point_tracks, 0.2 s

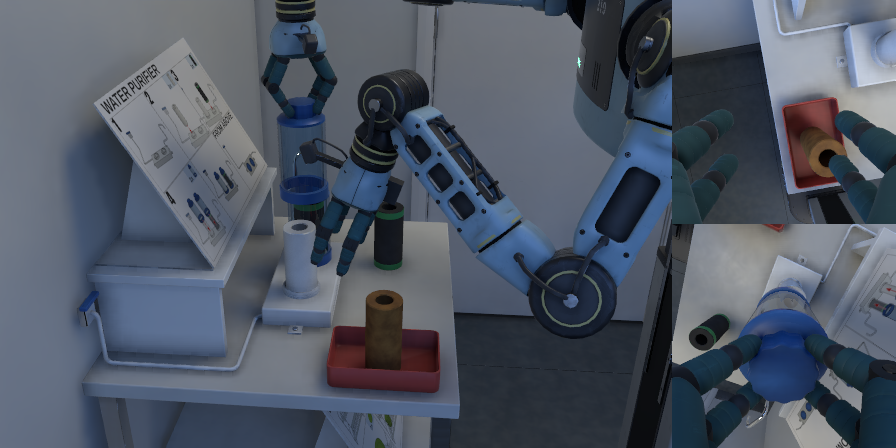R -57 -189 1146, 2 89 45, -95 15 -26, 28, tips 19 -22 130, 19 22 130, -19 20 130, -19 -22 130. L 5 28 982, -29 80 52, 29 -44 85, 70, tips 19 43 131, 19 -43 131, -19 -43 131, -19 43 131. Base. Camera 1496, -1 -89 -45
0: (295.5, 26.6, 1.091)
1: (313.5, 101.8, 1.152)
2: (284.1, 105.1, 1.139)
3: (0.019, -0.022, 0.130)
4: (0.019, 0.022, 0.130)
5: (-0.019, 0.020, 0.130)
6: (-0.019, -0.022, 0.130)
10: (366.5, 169.1, 0.919)
11: (347.8, 228.8, 1.020)
12: (329.1, 259.7, 0.943)
13: (0.019, 0.043, 0.131)
14: (0.019, -0.043, 0.131)
15: (-0.019, -0.043, 0.131)
16: (-0.019, 0.043, 0.131)
base: (0.000, 0.000, 0.000)

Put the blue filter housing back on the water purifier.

0: (289.9, 45.4, 1.090)
1: (302.8, 120.4, 1.148)
2: (282.5, 122.6, 1.139)
3: (0.018, -0.004, 0.123)
4: (0.021, -0.010, 0.114)
5: (-0.017, -0.009, 0.116)
6: (-0.017, 0.009, 0.115)
10: (377.3, 175.4, 0.885)
11: (354.4, 237.6, 0.983)
12: (340.6, 271.1, 0.905)
15: (-0.019, -0.044, 0.131)
16: (-0.019, 0.044, 0.131)
